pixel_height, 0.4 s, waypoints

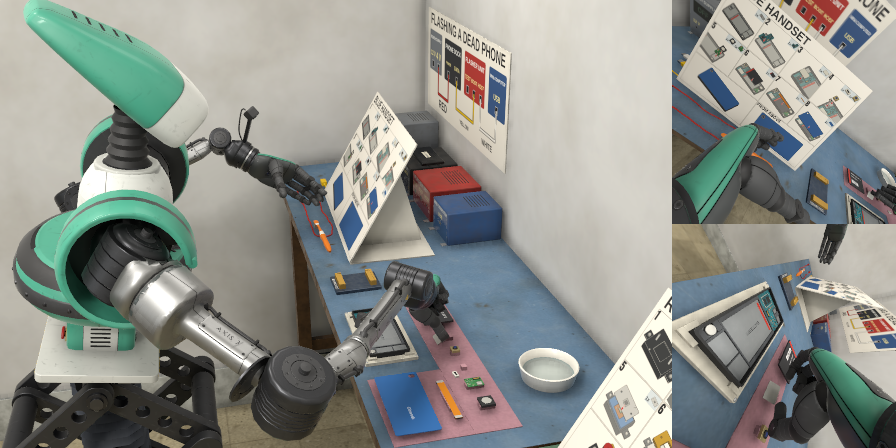R 157 812 1304, 52 84 14, -23 -2 97, 21, tips 16 22 106, 17 72 108, 7 44 74, -10 40 66, -22 39 59. L -101 700 1700, 52 42 -74, -69 -30 -66, 96, tips 15 12 123, 21 -106 124, 4 -106 125, -13 -107 122, -28 -104 102. Base. Camera 842, -2 42 91, 100 4 0

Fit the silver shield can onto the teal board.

R443336007507511498501t500499500i500501500m500500499r500500500l500501499 Lt500500500m500500500 B500500500
